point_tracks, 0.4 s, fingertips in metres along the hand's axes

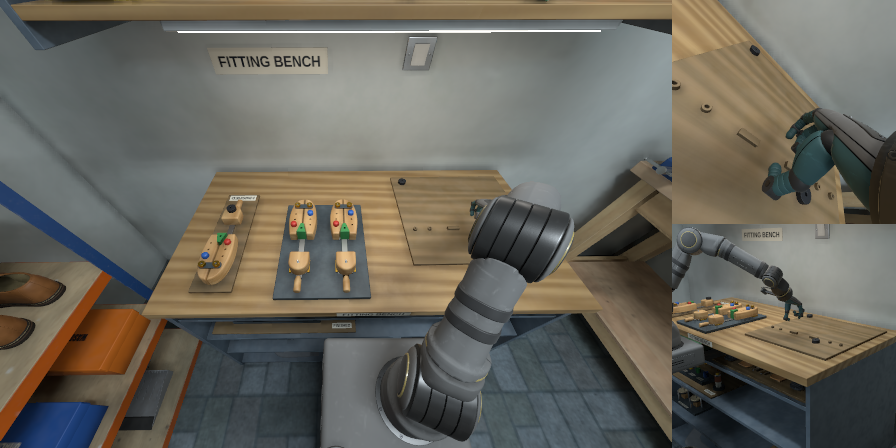R 429 -6 725, 0 65 76, 13 -75 64, 26, tips 13 13 90, 13 66 92, 5 37 62. Base. Head 0 49. Camera 623, 0 -65 -76
0: (492.1, 192.3, 0.633)
1: (474.2, 226.8, 0.710)
2: (470.4, 215.7, 0.739)
3 thumb: (0.013, 0.013, 0.090)
4 index: (0.013, 0.066, 0.092)
5 middle: (0.005, 0.037, 0.062)
base: (0.000, 0.000, 0.000)
head: (0.001, 0.862)

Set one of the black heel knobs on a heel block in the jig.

0: (492.4, 192.4, 0.634)
1: (474.5, 226.8, 0.710)
2: (470.7, 215.8, 0.740)
5 middle: (0.005, 0.036, 0.061)
base: (-0.002, -0.096, -0.002)
